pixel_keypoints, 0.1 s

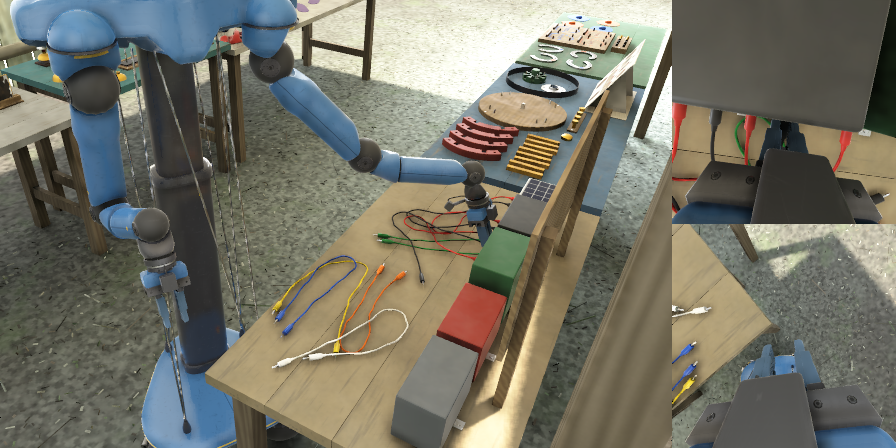R -366 215 1311, 17 96 24, -86 26 -43, 30. L 457 51 1742, 29 88 38, -50 48 -72, 12. Base. Camera 1079, 4 -82 -57

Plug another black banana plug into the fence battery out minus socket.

R328567500351635500330646500 L645474497653529498655524493 B500500500
